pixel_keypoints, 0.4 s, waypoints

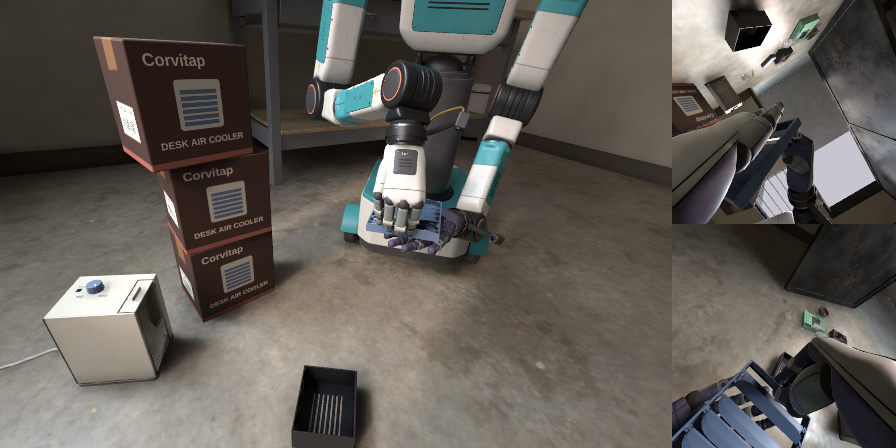R 119 4 546, 4 73 68, -17 67 -72, 0, tips 16 42 121, 22 55 121, 4 54 123, -12 51 119, -28 51 107. L 182 -33 578, -27 -56 -78, 77 -61 17, 27, tips 55 -104 74, 27 -140 93, 4 -151 96, -18 -143 92, -40 -121 81. Camera 575, 5 -87 -49

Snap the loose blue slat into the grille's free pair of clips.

R572408515567492512564505508t501518491i499489496m500494497r501498499l500500500 L600523499607461499591481501t499500501i500500500m500501502r500500500l500501500
